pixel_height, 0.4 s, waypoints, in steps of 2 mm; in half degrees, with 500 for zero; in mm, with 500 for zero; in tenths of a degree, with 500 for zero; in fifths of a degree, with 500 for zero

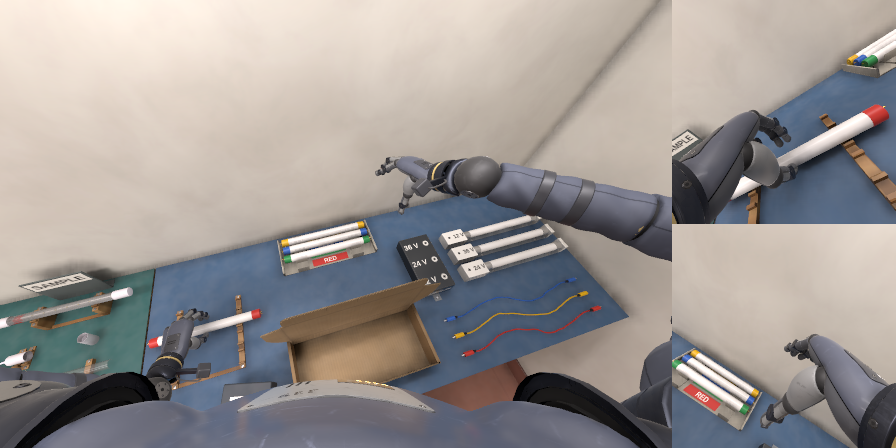R 140 472 428, -29 95 13, -39 -24 89, 96, tips 15 -12 123, 21 106 124, 4 106 125, -13 107 122, -28 104 102. L -387 769 162, 4 93 36, 26 34 -90, 34, tips 15 -22 124, 24 -71 125, 6 -72 125, -10 -40 66, -21 -39 60. Base. Head 0 56. Camera 1593, 0 82 57, 100 0 0

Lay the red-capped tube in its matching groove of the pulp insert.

R390189560t500500500r500500500 L205327404500500500475t501496500i500506500m500507500r500500500l500500500 B500500500 E500500
